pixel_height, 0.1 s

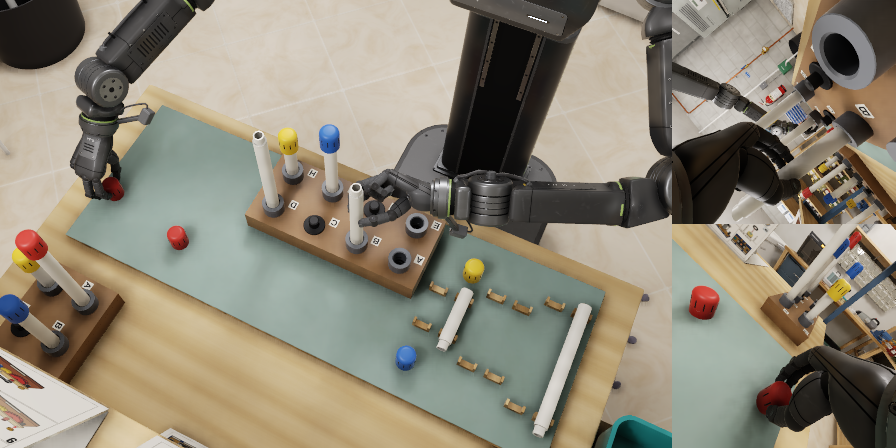R -439 1110 658, 0 100 0, -40 1 -92, 25, tips 13 20 104, 20 58 105, 5 58 105, -8 33 51, -18 33 46. L 10 995 532, -86 10 -50, 50 1 -86, 17, tips 13 -23 104, 20 -53 106, 6 -53 105, -8 -36 48, -18 -35 43. Base. Camera 1155, -2 89 46, 100 3 0

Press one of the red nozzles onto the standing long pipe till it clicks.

R108180060500500500484t502523493i499488498m500488496r500501499l500501499 L358215150500500500484t503477492i499511497m499511495r500500501l500501501 B500500500
